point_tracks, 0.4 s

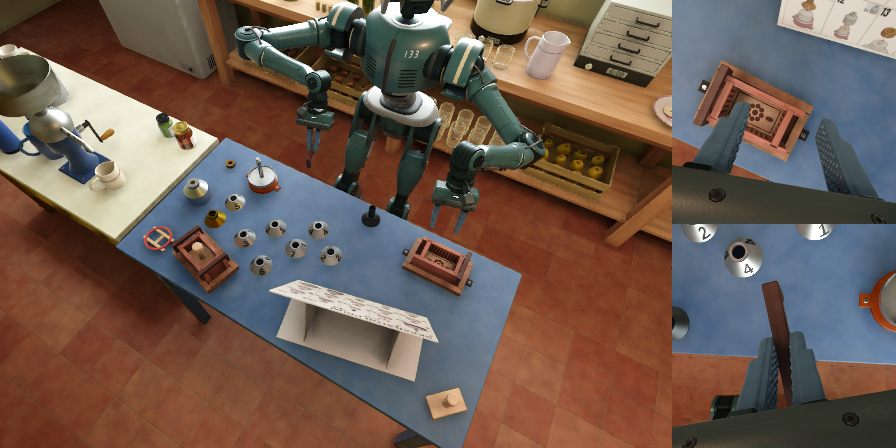R -77 -253 1259, -12 83 55, -96 -23 14, 12. L 300 5 1052, -11 82 57, -96 -23 14, 56. Base. Camera 1152, 0 -53 -85
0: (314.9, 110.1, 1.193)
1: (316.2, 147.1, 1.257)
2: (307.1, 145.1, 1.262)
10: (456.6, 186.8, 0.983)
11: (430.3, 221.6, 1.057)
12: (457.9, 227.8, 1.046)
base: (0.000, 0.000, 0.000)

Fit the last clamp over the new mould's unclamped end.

0: (342.9, 119.1, 1.172)
1: (343.5, 155.9, 1.236)
2: (337.4, 155.3, 1.238)
10: (456.8, 186.8, 0.983)
11: (430.4, 221.5, 1.057)
12: (458.0, 227.8, 1.046)
